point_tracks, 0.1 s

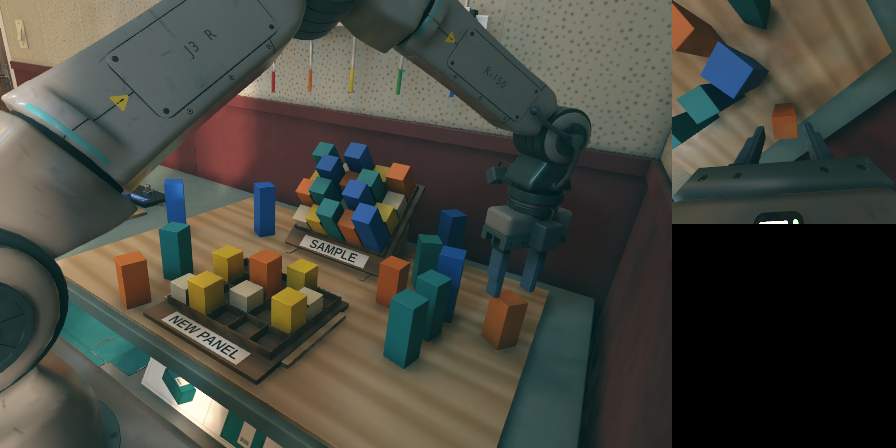R 261 91 608, -6 92 38, 94 -8 34, 54. Base. Camera 408, 7 -92 -38
0: (530.0, 208.4, 0.563)
1: (490.4, 287.2, 0.595)
2: (529.7, 280.9, 0.621)
base: (0.000, 0.000, 0.000)

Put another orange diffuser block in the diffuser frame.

0: (529.8, 210.5, 0.564)
1: (490.2, 289.1, 0.596)
2: (529.5, 282.7, 0.622)
